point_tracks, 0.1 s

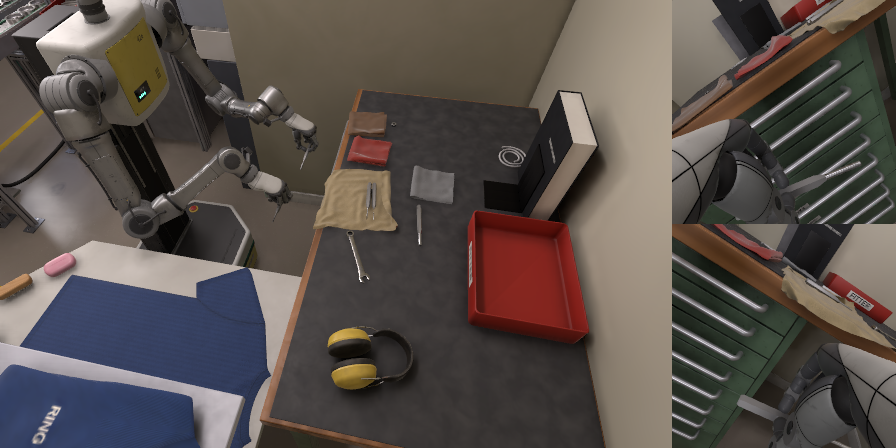R -190 -76 1340, 15 59 80, 95 15 -28, 0, tips 18 39 122, 19 61 124, 7 48 70, -11 46 61. L -110 -286 1506, 11 69 72, -96 -12 25, 0, tips 18 -40 122, 19 -62 124, 7 -48 69, -11 -45 62. Base. Camera 1820, -1 -62 -78
0: (270.6, 177.5, 1.244)
1: (277.6, 200.7, 1.342)
2: (282.9, 201.5, 1.337)
3: (0.018, 0.039, 0.122)
4: (0.019, 0.061, 0.124)
5: (0.007, 0.048, 0.070)
6: (-0.011, 0.046, 0.061)
10: (301.6, 122.6, 1.419)
11: (304.4, 149.4, 1.508)
12: (309.2, 149.7, 1.503)
13: (0.018, -0.040, 0.122)
14: (0.019, -0.062, 0.124)
15: (0.007, -0.048, 0.069)
16: (-0.011, -0.045, 0.062)
base: (0.000, 0.000, 0.000)

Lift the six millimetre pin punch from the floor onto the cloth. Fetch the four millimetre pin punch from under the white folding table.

0: (271.6, 171.8, 1.222)
1: (278.9, 195.7, 1.321)
2: (284.4, 196.4, 1.315)
3: (0.016, 0.045, 0.120)
4: (0.020, 0.055, 0.121)
10: (302.0, 117.9, 1.394)
11: (305.2, 145.3, 1.483)
12: (310.2, 145.6, 1.478)
13: (0.016, -0.045, 0.120)
14: (0.020, -0.057, 0.122)
16: (-0.011, -0.046, 0.062)
